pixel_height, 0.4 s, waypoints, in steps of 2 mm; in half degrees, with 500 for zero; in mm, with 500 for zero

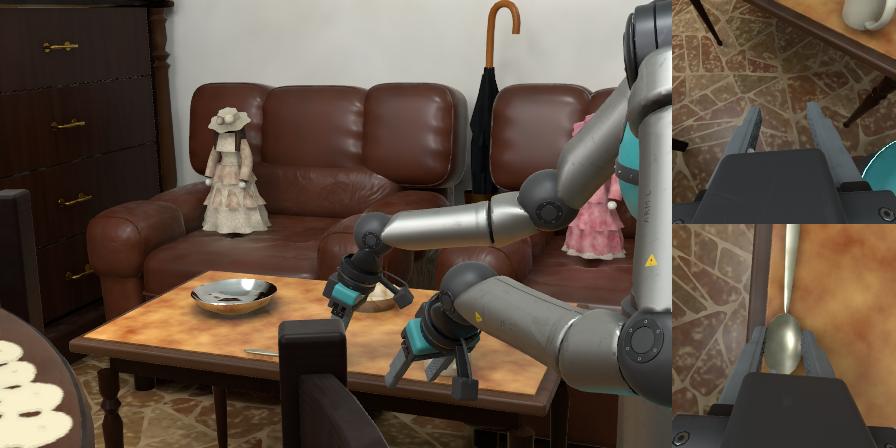R -31 541 1413, -36 92 16, 38 0 92, 34. L 86 455 1104, -23 69 68, 95 0 32, 45. Camera 1007, -1 22 98, 100 3 0

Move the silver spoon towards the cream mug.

R334345238500494500466 L412374277500499499500
